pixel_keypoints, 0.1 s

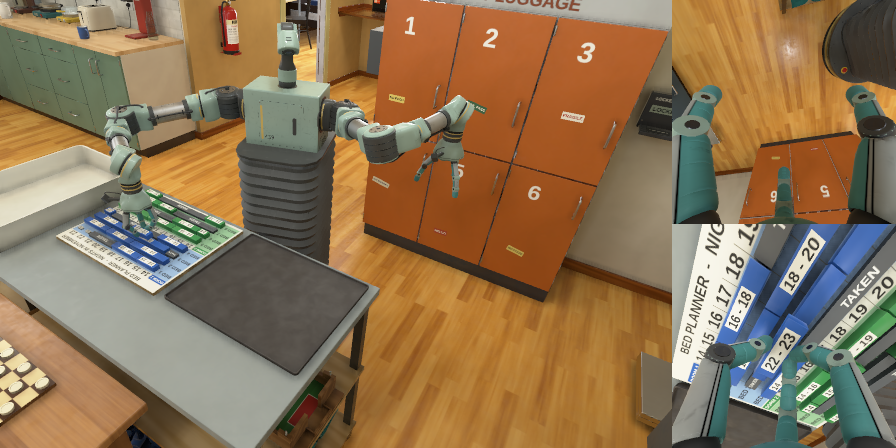R -636 18 1383, -5 83 56, 48 -47 74, 16, tips 0 -22 147, 6 12 141, -6 11 142. L 351 -140 1390, -6 82 56, -98 -17 14, 142, tips 0 82 147, 71 -41 147, -71 -41 147. Base. Camera 904, 6 -82 -56

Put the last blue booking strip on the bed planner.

R278454511284503515290498507t500523488i489486491m511485490 L612385500 B500500500
